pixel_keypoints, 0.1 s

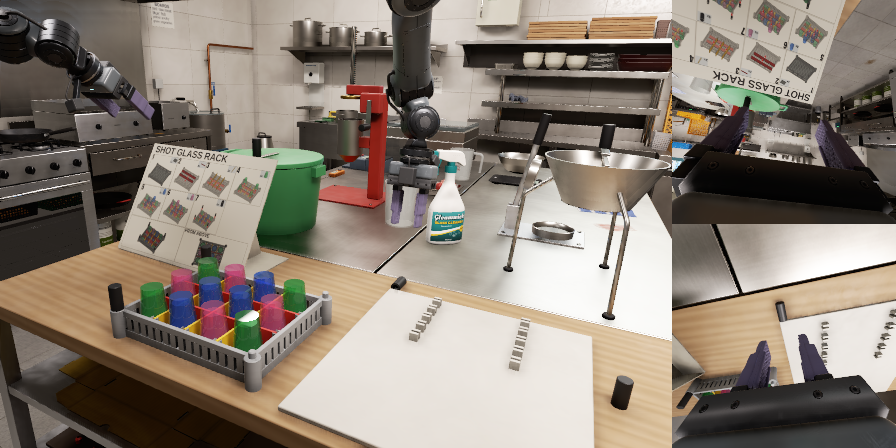R 154 -9 1002, -11 98 16, 88 17 -44, 41. L -477 -263 1066, 28 40 87, -92 -14 36, 94. Base. Camera 1307, 3 -95 -31

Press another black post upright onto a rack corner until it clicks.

R577410500556489500582496500 L257277500 B500500500
